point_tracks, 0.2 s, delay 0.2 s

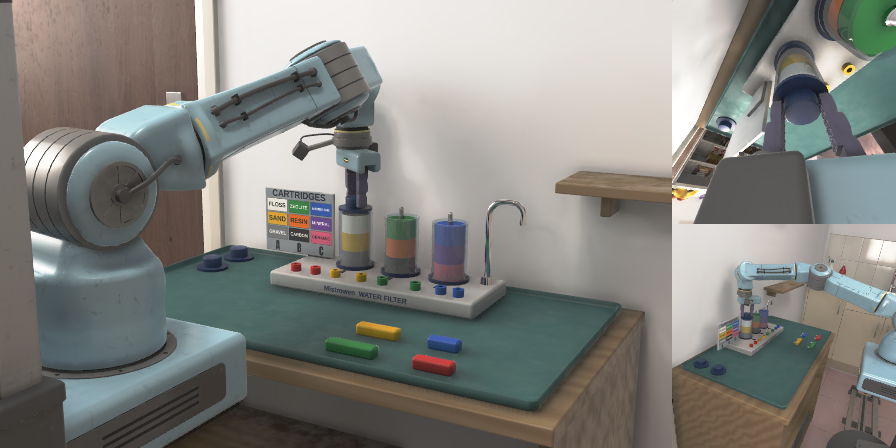R 30 -49 1538, 1 98 22, 37 20 -91, 35. Base. Camera 445, 0 -98 -22
0: (351.2, 127.7, 1.512)
1: (345.9, 192.8, 1.563)
2: (357.8, 198.0, 1.513)
base: (0.000, 0.000, 0.000)

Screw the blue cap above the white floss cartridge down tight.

0: (350.6, 127.7, 1.512)
1: (343.6, 192.0, 1.571)
2: (359.1, 198.9, 1.506)
